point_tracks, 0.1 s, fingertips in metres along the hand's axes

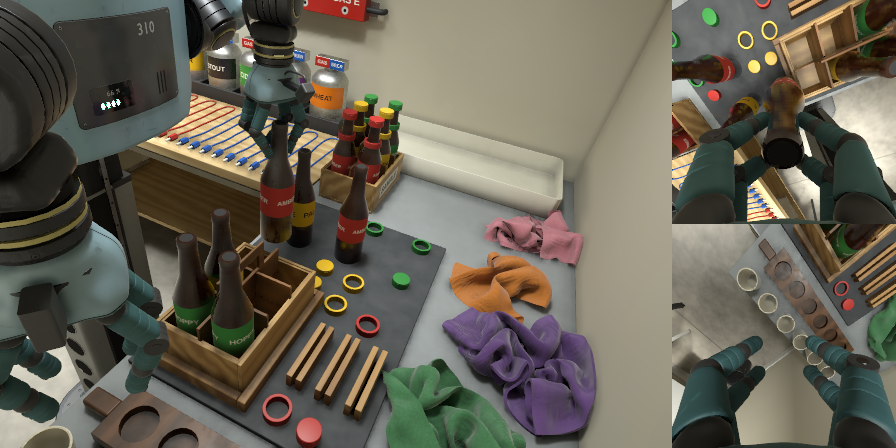R -188 113 318, -11 80 59, 90 -17 40, 43, tips 19 -29 131, 19 30 131, -19 30 131, -19 -29 131. L -107 -135 697, -10 80 59, -75 32 -57, 23, tips 19 19 130, 19 -20 131, -19 -6 126, -19 5 126. Base. Camera 608, 11 -80 -59
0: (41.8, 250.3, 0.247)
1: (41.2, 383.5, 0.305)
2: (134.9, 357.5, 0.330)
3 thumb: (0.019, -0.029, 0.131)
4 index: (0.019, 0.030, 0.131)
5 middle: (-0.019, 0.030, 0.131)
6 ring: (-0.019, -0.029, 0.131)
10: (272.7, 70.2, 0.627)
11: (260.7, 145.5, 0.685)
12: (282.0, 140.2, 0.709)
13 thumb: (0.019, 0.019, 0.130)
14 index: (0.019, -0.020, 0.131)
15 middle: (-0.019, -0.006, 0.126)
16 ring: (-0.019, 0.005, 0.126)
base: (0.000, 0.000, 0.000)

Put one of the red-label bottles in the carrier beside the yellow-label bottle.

0: (41.4, 251.6, 0.247)
1: (41.2, 384.5, 0.305)
2: (134.6, 358.5, 0.330)
5 middle: (-0.019, 0.029, 0.131)
6 ring: (-0.019, -0.030, 0.131)
10: (256.3, 41.1, 0.571)
11: (248.3, 124.8, 0.633)
12: (263.9, 121.6, 0.649)
13 thumb: (0.019, -0.001, 0.123)
14 index: (0.019, 0.010, 0.117)
15 middle: (-0.019, 0.008, 0.119)
16 ring: (-0.019, -0.008, 0.119)
